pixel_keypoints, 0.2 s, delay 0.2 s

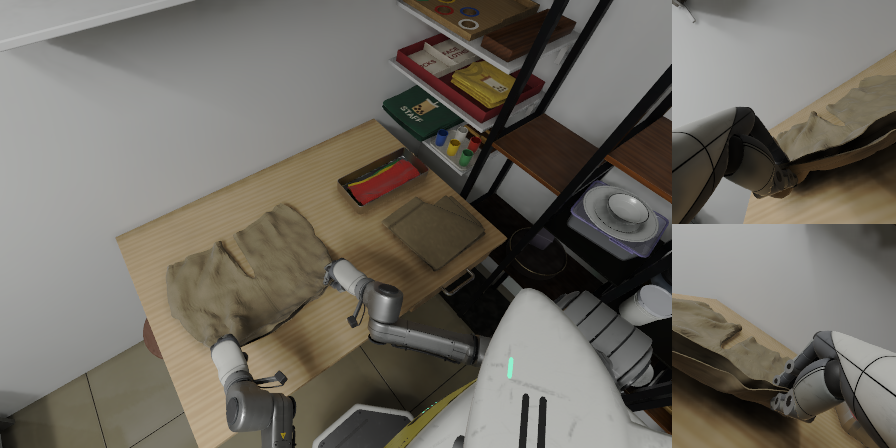R -19 167 1049, -33 27 90, -56 -82 4, 0, tips 17 40 135, 28 51 135, 8 54 137, -11 51 131. L -268 325 937, -21 19 96, 54 84 -5, 0, tips 17 -39 135, 19 -55 135, 8 -52 136, -12 -51 132. Base. Camera 1087, 2 -56 -83

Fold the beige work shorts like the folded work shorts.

R512590510500602510495590510t504529487i492487494m498489494r500501500 L402708513407699511403691511t504469487i502517493m498509495r500500500 B500500500
